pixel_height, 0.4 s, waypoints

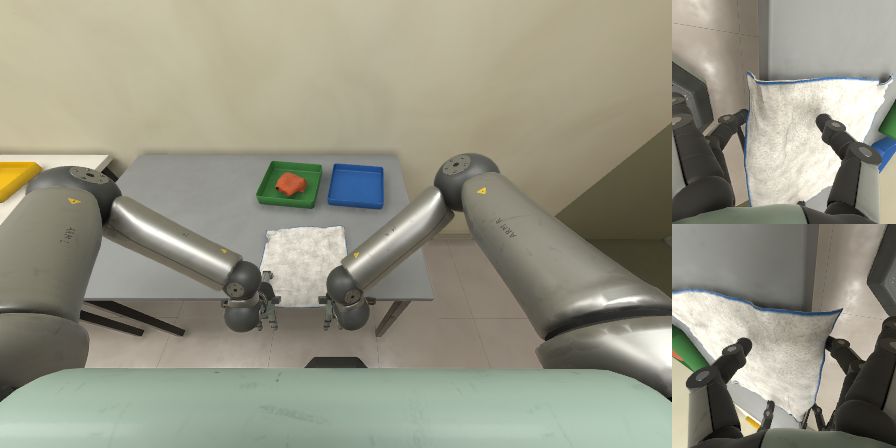R -9 690 249, -18 86 48, 0 49 -87, 77, tips 0 -48 145, 23 102 129, 0 46 147, -23 102 129. L -207 691 248, -7 87 50, 0 -50 87, 77, tips 0 48 145, 23 -103 129, 0 -47 147, -23 -102 129. Base. Head 0 53. Camera 695, 0 80 60, 100 0 0

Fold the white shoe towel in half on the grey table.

R332292012500500499490t500503500i500500500m500492500r500500500 L268292012500500501491t500497500i500500500m500507500r500500500 B500500500
